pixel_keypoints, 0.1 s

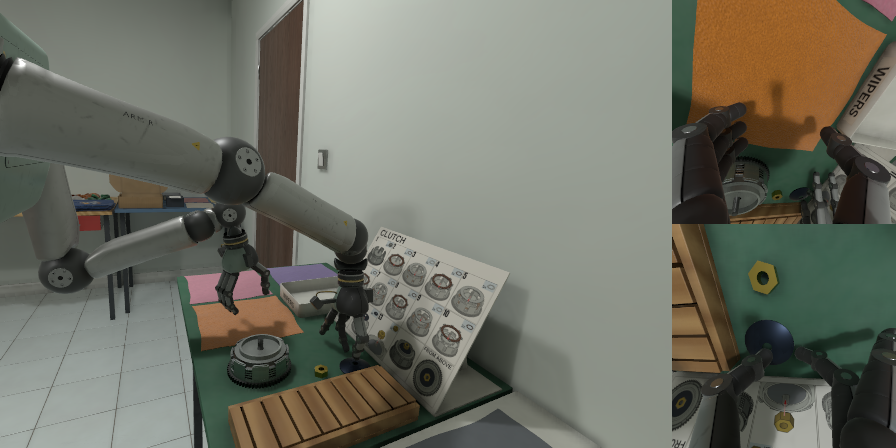R 34 284 780, 0 100 6, -47 -5 88, 25, tips 0 -23 145, 23 101 130, 0 21 147, -23 103 129. L -231 193 899, 12 95 28, 72 -28 64, 86, tips 0 52 145, 23 -50 146, 0 -51 146, -23 -51 147. Base. Camera 458, 7 -98 -19

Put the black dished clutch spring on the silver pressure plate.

R514607499520691495508679503t500500500i500501499m500500500r500500500 L403545500430595503392622497t500501500i500500500m500500500r500500500 B500500500
